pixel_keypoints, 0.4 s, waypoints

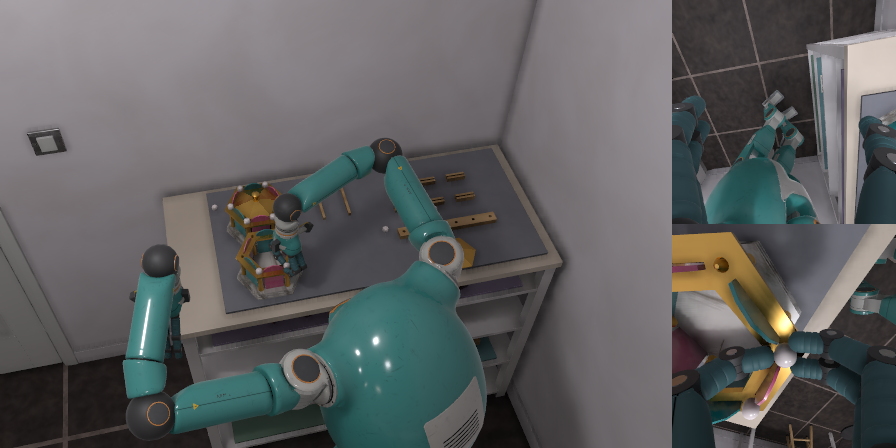R -135 118 1966, -6 68 73, 68 56 -47, 11, tips 0 -16 129, 12 12 131, -12 12 131. L -358 230 1634, -2 65 76, -1 -76 65, 126, tips 0 75 145, 12 -74 147, -12 -74 147. Base. Camera 1682, 1 -65 -76

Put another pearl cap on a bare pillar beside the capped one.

R449516495445553497455566495t500496500i500505500m500505500 L334604500 B500500500
